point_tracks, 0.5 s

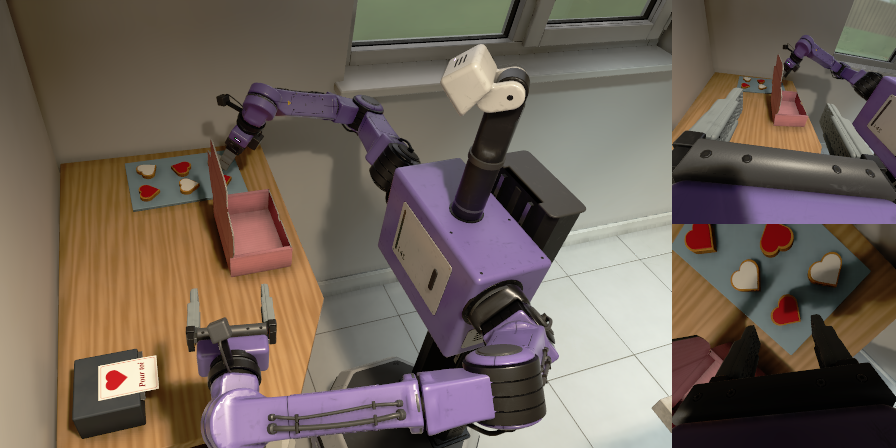R -278 -177 1407, -50 54 68, 29 -63 72, 63. L -161 113 817, -19 -64 75, 98 -5 21, 94. Base. Camera 971, 11 -72 -68
0: (246.9, 125.6, 1.325)
1: (222.0, 164.5, 1.377)
2: (235.8, 147.4, 1.437)
10: (232.8, 362.3, 0.727)
11: (266.8, 294.1, 0.829)
12: (190.6, 299.7, 0.805)
base: (0.000, 0.000, 0.000)

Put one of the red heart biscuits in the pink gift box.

0: (237.4, 147.6, 1.381)
1: (214.5, 184.3, 1.433)
2: (226.6, 167.5, 1.490)
10: (232.9, 362.3, 0.727)
11: (266.8, 294.1, 0.829)
12: (190.7, 299.7, 0.805)
